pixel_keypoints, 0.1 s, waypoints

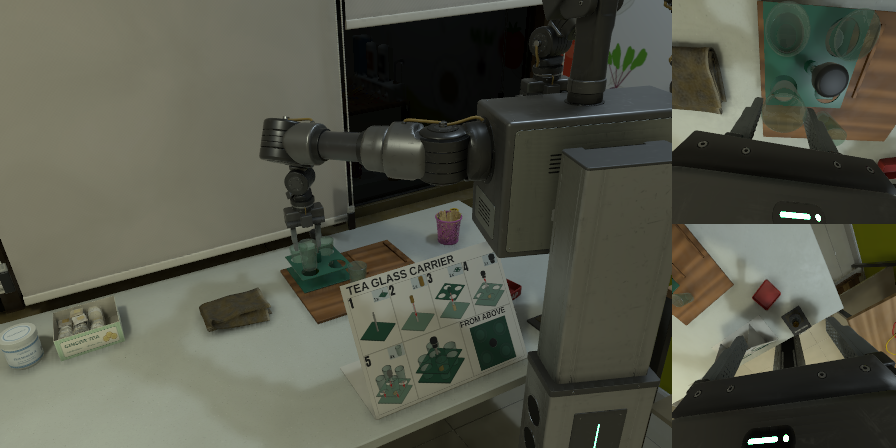R 522 -247 1364, 7 89 44, 100 -9 3, 110. L -85 60 1595, 7 89 45, 96 -18 19, 57. Base. Camera 913, -7 -89 -44

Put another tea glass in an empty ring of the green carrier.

R708283500 L468484507482535506460541507 B500500500
